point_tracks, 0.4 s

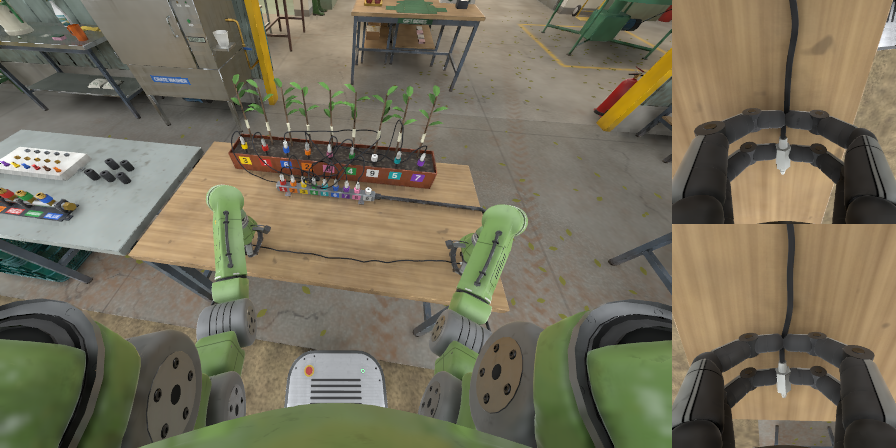R 412 137 756, 0 57 82, 8 -82 57, 0, tips 19 -7 129, 18 7 130, -18 11 128, -18 -13 128. L -290 82 795, 0 58 82, -12 81 -57, 0, tips 19 7 128, 18 -6 129, -18 -12 129, -18 12 127. Base. Head 0 55. Camera 1520, 0 -57 -82
0: (475.4, 246.2, 0.658)
1: (457.7, 266.2, 0.751)
2: (456.4, 260.7, 0.762)
3: (0.019, -0.007, 0.129)
4: (0.018, 0.007, 0.130)
5: (-0.018, 0.011, 0.128)
6: (-0.018, -0.013, 0.128)
10: (241.4, 227.3, 0.697)
11: (252.2, 248.7, 0.789)
12: (254.1, 243.8, 0.801)
13: (0.019, 0.007, 0.128)
14: (0.018, -0.006, 0.129)
15: (-0.018, -0.012, 0.129)
16: (-0.018, 0.012, 0.127)
base: (0.000, 0.000, 0.000)
head: (0.001, 0.958)

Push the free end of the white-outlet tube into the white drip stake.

0: (475.6, 246.0, 0.656)
1: (457.8, 266.0, 0.749)
2: (456.4, 260.5, 0.761)
3: (0.018, 0.016, 0.108)
4: (0.018, -0.029, 0.095)
5: (-0.018, -0.022, 0.100)
6: (-0.018, 0.021, 0.100)
10: (241.3, 226.8, 0.695)
11: (252.1, 248.4, 0.788)
12: (254.0, 243.4, 0.799)
13: (0.018, -0.015, 0.109)
14: (0.018, 0.028, 0.095)
15: (-0.018, 0.023, 0.098)
16: (-0.018, -0.022, 0.100)
